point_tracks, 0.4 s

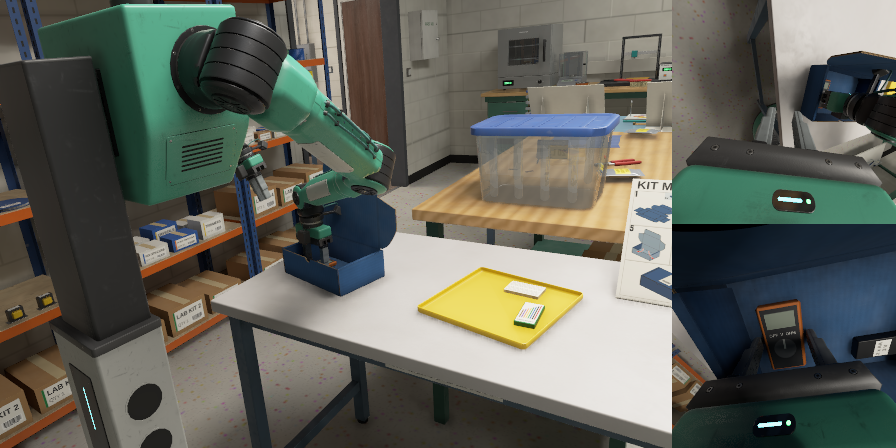R -55 117 1493, 10 95 31, 65 17 -74, 64. L -222 -87 1583, 44 89 14, 57 -15 -81, 26. Base. Camera 590, -9 -94 -31
0: (311.4, 224.1, 1.456)
1: (307.3, 259.9, 1.524)
2: (325.4, 266.5, 1.462)
10: (245.0, 159.6, 1.565)
11: (266.5, 193.4, 1.564)
12: (259.7, 196.3, 1.601)
base: (0.000, 0.000, 0.000)

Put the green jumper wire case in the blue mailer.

0: (312.2, 195.9, 1.408)
1: (307.8, 234.2, 1.476)
2: (326.6, 239.9, 1.413)
10: (245.0, 159.6, 1.565)
11: (266.5, 193.4, 1.565)
12: (259.7, 196.3, 1.601)
